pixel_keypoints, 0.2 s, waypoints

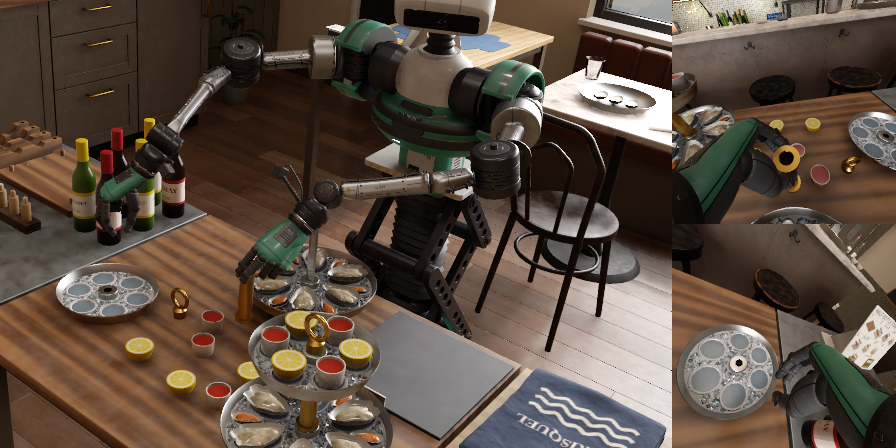R -475 9 1877, -9 88 47, -92 12 -38, 16, tips 15 31 124, 24 62 125, 7 62 125, -10 40 66, -21 39 60. L -174 94 1703, -53 63 57, 44 -38 82, 23, tips 15 -26 124, 24 -64 126, 6 -64 125, -10 -43 56, -22 -41 51. Base. Camera 1061, 9 -88 -46

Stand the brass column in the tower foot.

R283430500295502501275506499t500500500i501500500m500500500r500500500l500500500 L447480484422533482415542489t502480495i499511497m500508497r500500500l500500500 B500500500
